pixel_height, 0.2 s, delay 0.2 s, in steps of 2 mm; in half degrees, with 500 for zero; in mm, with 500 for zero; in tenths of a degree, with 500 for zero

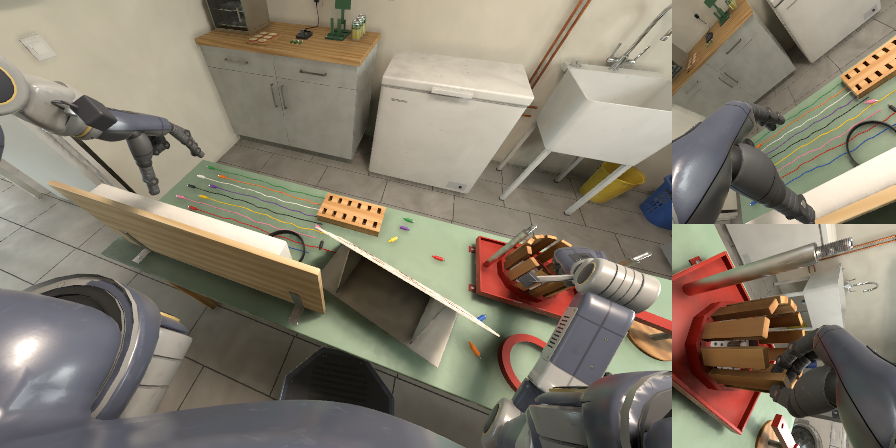R 572 529 216, 53 84 -14, 26 -1 97, 6, tips 16 37 124, 24 59 125, 5 57 125, -10 43 56, -22 42 51. L -318 298 351, 0 100 0, -33 0 -95, 96, tips 15 12 123, 23 -106 124, 6 -106 125, -10 -40 66, -21 -39 60. Base. Camera 1470, 0 81 59, 100 0 0

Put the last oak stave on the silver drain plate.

R559280461500500500494t501524490i497488495m500488494r500500500l501499501 L175168586t500500500i500500500m500500500l500500500 B500500500
